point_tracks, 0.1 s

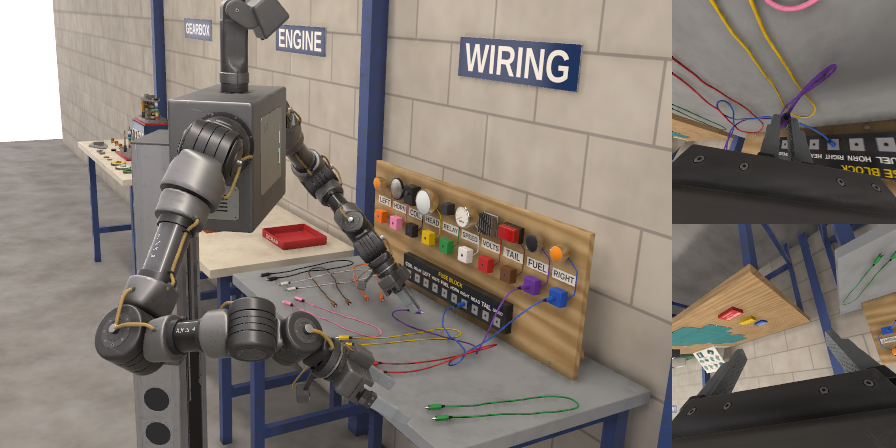R 99 298 1281, 80 53 27, -14 -27 95, 110. L 215 231 2080, 59 81 2, 32 -25 92, 11. Base. Camera 865, 3 -96 -27
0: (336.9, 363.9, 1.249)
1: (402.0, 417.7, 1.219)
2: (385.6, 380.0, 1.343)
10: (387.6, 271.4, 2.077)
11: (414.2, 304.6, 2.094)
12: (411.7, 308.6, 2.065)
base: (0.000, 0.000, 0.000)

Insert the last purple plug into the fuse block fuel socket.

0: (337.0, 364.1, 1.249)
1: (402.1, 417.9, 1.219)
2: (385.7, 380.2, 1.343)
10: (388.7, 269.0, 2.093)
11: (414.9, 300.7, 2.118)
12: (414.6, 303.3, 2.099)
base: (0.000, 0.000, 0.001)
